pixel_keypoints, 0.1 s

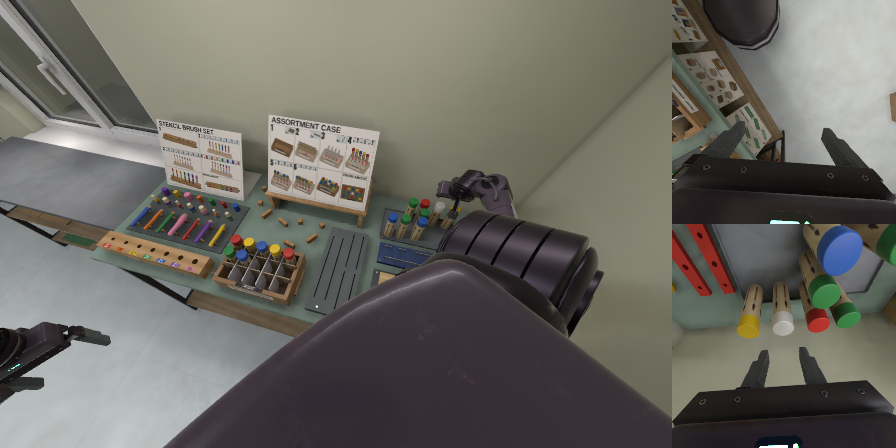R 418 -105 875, 15 4 99, -96 -22 15, 42. L -558 288 487, 0 58 81, -76 53 -38, 110. Base. Head -41 54. Camera 1632, 0 -58 -81

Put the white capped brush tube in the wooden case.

R619454519615465516598460516 L170691500198739500271669500 B500500500
